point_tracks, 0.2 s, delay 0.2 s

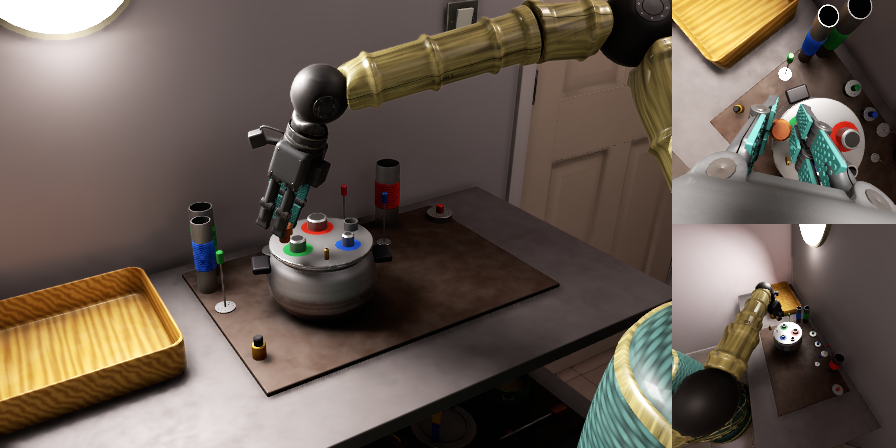R -95 -11 1109, -31 77 55, 43 -40 81, 26. Base. Camera 702, -2 -89 -45
0: (298.1, 156.0, 1.043)
1: (270.5, 222.0, 1.090)
2: (284.6, 211.0, 1.128)
base: (0.000, 0.000, 0.000)

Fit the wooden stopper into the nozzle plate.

0: (338.7, 137.7, 1.101)
1: (315.3, 197.6, 1.162)
2: (321.3, 193.5, 1.177)
